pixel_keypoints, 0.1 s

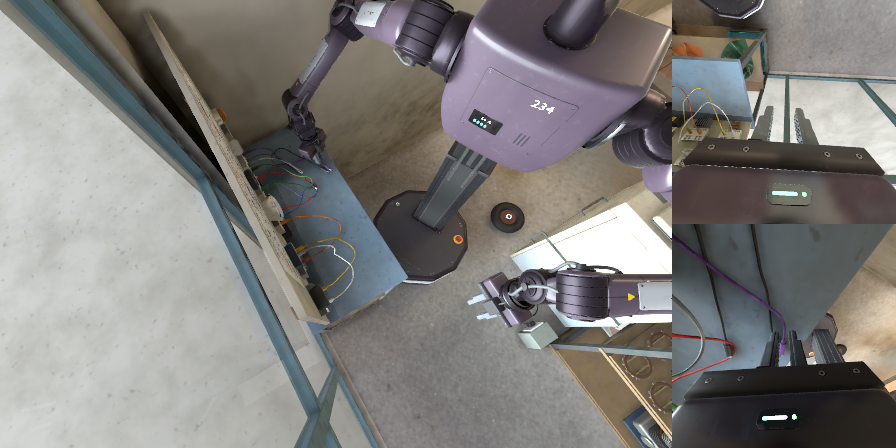R -65 -255 1241, 21 40 89, 51 -82 25, 13. L 359 212 802, -22 43 87, 46 84 -30, 30. Base. Camera 1125, -4 -32 -95

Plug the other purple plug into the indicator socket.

R475376509482409509486400509 L673607500 B500500500
